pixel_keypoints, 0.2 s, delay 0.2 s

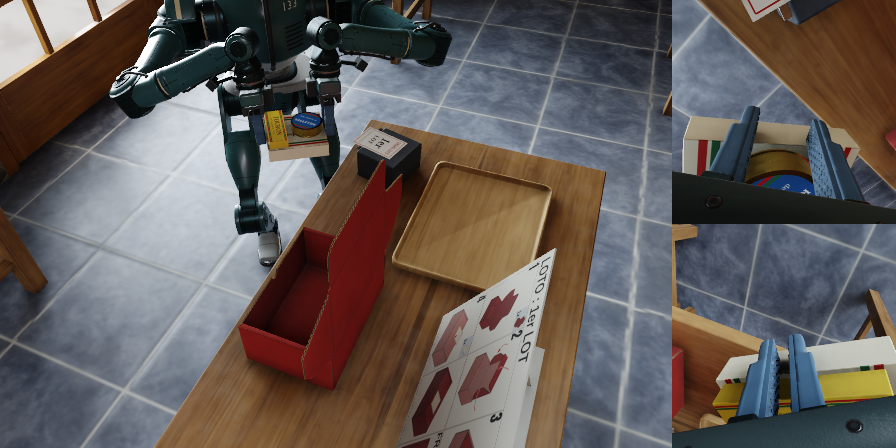R -170 -196 1289, 11 85 52, -9 -51 85, 9. L -18 -225 1309, 3 85 52, 17 51 -84, 38. Base. Camera 925, -4 -70 -71

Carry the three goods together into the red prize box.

R416291501428372498429362503 L487276500488359499485346499 B501494504
